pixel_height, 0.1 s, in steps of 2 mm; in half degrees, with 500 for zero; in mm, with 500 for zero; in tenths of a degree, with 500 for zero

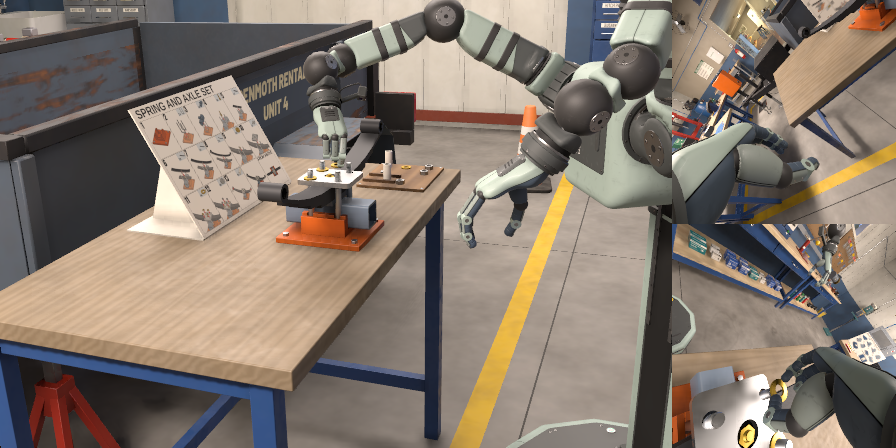R -10 432 1535, 0 100 -1, 17 -1 -99, 12, tips 13 21 91, 14 55 93, 5 38 54, -8 36 48. L 204 390 1020, 0 100 0, 100 0 -10, 40, tips 37 -22 103, 17 -75 105, 6 -75 107, -11 -74 102. Base. Camera 1388, -1 34 94, 100 3 0

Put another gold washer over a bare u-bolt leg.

R337170473501500497488t500504498i501494497m500500500r500500500 L496235499500500500499t500500500i500501500m500501500r500499500 B500500500
